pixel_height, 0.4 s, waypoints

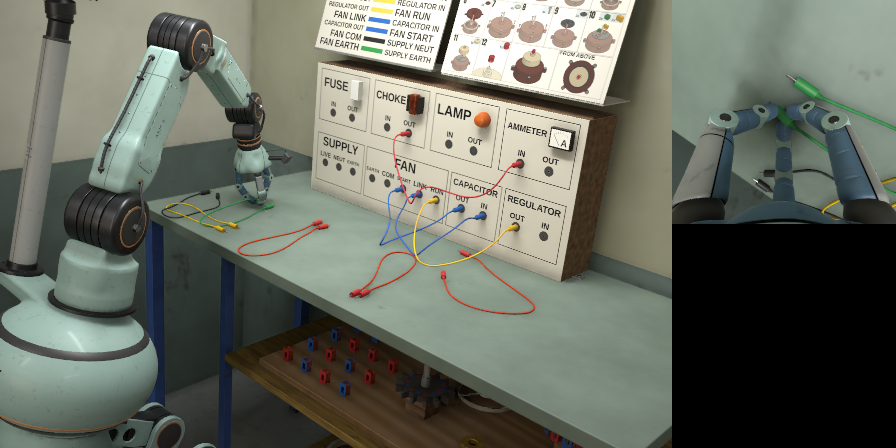R -160 612 1875, 15 97 20, -60 25 -76, 12, tips 0 -16 145, 11 6 146, -12 6 146. Base. Camera 630, 2 34 94, 100 -7 0

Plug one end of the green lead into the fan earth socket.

R257190038500500500488t500507497i489494493m512494493
